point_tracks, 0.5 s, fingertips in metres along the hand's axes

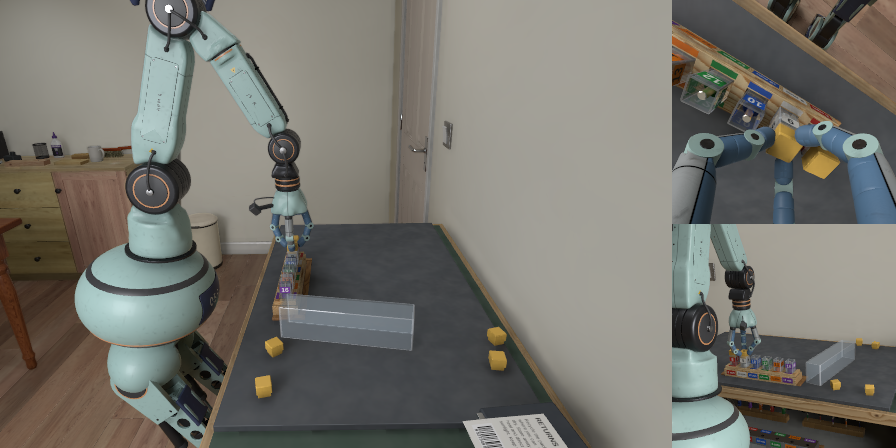R -112 51 1072, 3 92 38, -3 -38 92, 22, tips 0 -17 144, 17 10 144, -18 10 144. Base. Camera 529, -2 -93 -36
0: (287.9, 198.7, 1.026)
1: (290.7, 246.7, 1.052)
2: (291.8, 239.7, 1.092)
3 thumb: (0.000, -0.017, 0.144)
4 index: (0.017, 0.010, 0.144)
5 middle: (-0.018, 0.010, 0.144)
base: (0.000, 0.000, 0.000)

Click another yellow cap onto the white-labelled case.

0: (288.2, 200.0, 1.029)
1: (290.9, 246.4, 1.063)
2: (291.6, 242.3, 1.085)
3 thumb: (0.000, 0.001, 0.134)
4 index: (-0.009, -0.005, 0.127)
5 middle: (0.009, -0.005, 0.127)
